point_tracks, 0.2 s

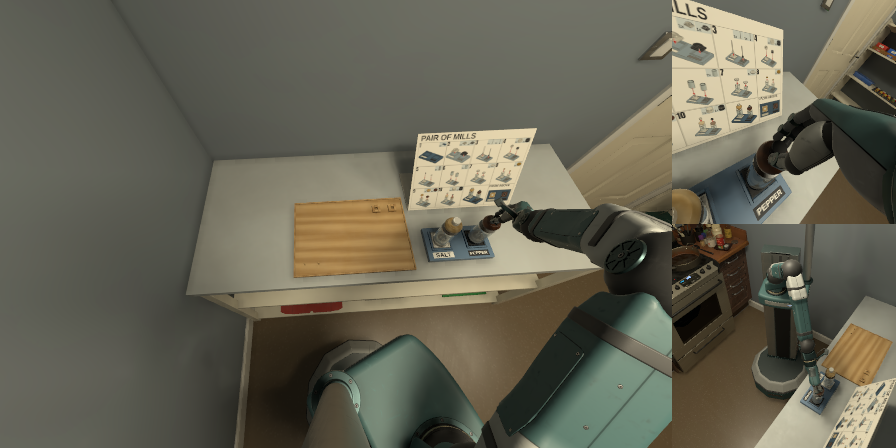R 518 -19 807, -17 22 96, 83 -50 26, 17, tips 15 30 124, 24 62 126, 6 62 125. Base. Head 62 62. Camera 885, 0 -47 -88
0: (531.4, 206.5, 0.692)
1: (493.0, 220.1, 0.802)
2: (500.7, 214.3, 0.812)
3: (0.015, 0.030, 0.124)
4: (0.024, 0.062, 0.126)
5: (0.006, 0.062, 0.125)
base: (0.000, 0.000, 0.000)
head: (1.083, 1.081)

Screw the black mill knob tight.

0: (531.7, 206.3, 0.691)
1: (494.7, 218.9, 0.803)
2: (499.6, 215.2, 0.810)
4: (0.024, 0.062, 0.127)
5: (0.006, 0.061, 0.125)
